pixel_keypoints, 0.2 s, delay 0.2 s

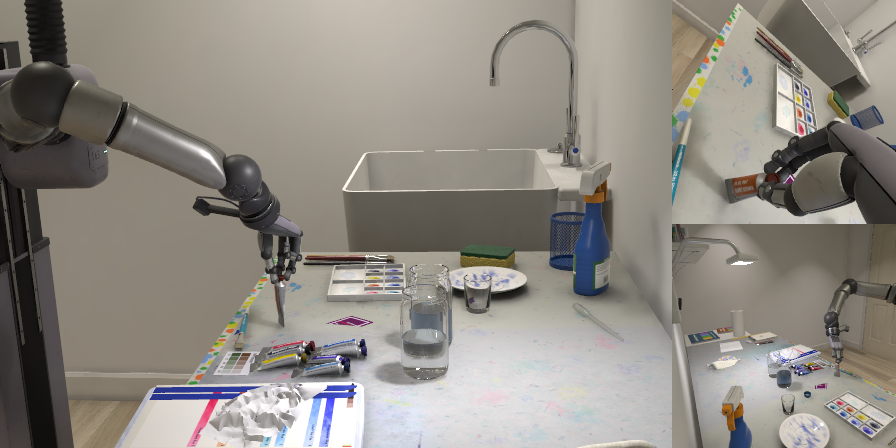R -92 82 1425, 3 97 23, 60 -20 78, 7, tips 14 27 105, 21 46 105, 6 49 105, -8 36 48. Camera 1265, -4 -97 -24

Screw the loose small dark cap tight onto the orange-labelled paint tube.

R439465498445574500442570498t501511497i498496499m500496498r500500500
